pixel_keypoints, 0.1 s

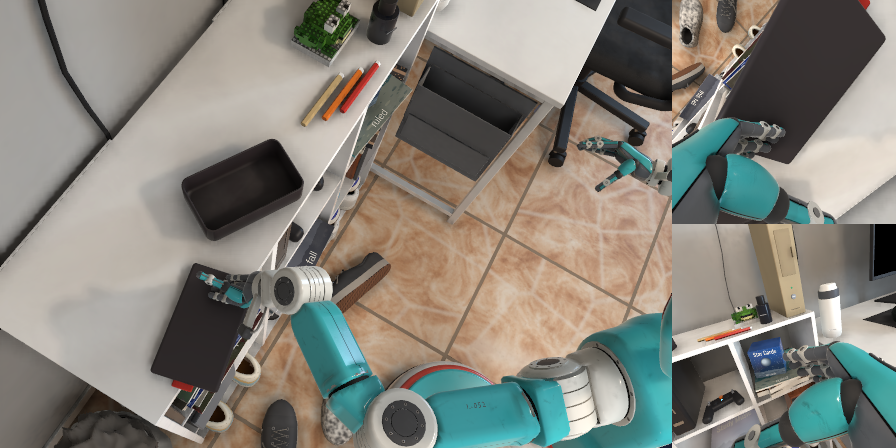R 420 -96 1013, -94 30 16, -25 -94 24, 63, tips 10 -8 81, 14 69 82, 3 70 83, -8 70 80, -19 69 68. L -179 86 868, -95 -27 16, -3 -41 -91, 63, tips 10 8 81, 14 -69 82, 3 -72 82, -8 -70 80, -19 -69 68. Camera 917, 13 -36 -92

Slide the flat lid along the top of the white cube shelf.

R826377500761446500743377500 L448620492361568491375597492t500500500m500490496r500500500
